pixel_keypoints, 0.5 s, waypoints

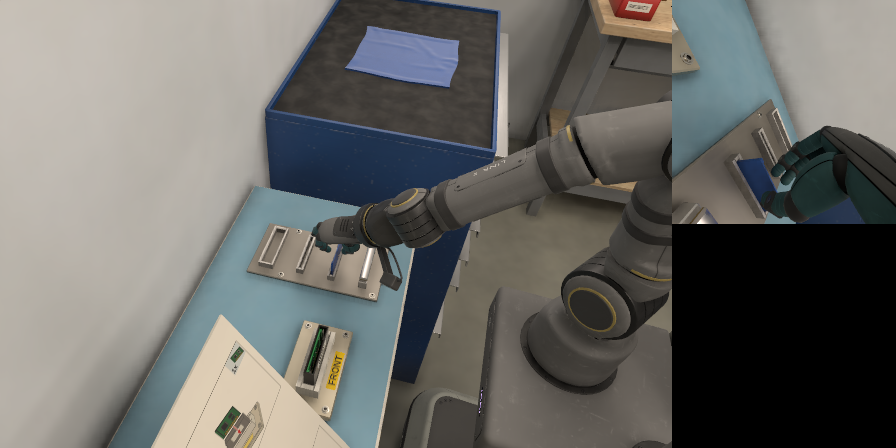R 1 40 809, 0 34 94, -96 -25 9, 17, tips 13 24 104, 18 53 106, 3 54 105. Camera 662, 4 -69 -72

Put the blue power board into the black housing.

R499502506505540506494535504t500508500i500489499m500491500
